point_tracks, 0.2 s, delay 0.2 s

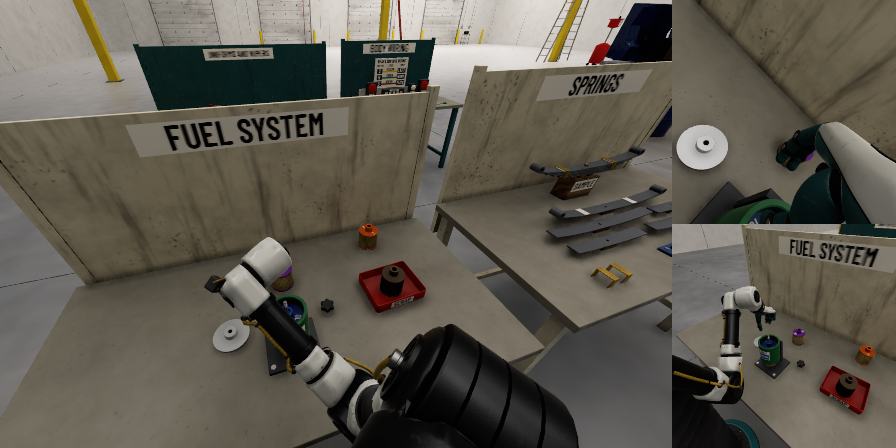R -194 177 684, 0 80 60, -51 -51 69, 52, tips 15 14 124, 24 80 126, 6 80 126, -10 40 66, -21 39 59. Base. Camera 806, 0 -80 -60
0: (250.9, 257.8, 0.613)
1: (264.1, 301.5, 0.660)
2: (255.5, 282.2, 0.709)
3: (0.015, 0.014, 0.124)
4: (0.024, 0.080, 0.126)
5: (0.006, 0.080, 0.126)
6: (-0.010, 0.040, 0.066)
7: (-0.021, 0.039, 0.059)
base: (0.000, 0.000, 0.000)

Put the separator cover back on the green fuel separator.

0: (227.7, 275.4, 0.668)
1: (240.7, 314.6, 0.715)
2: (235.9, 295.0, 0.766)
7: (-0.021, 0.040, 0.059)
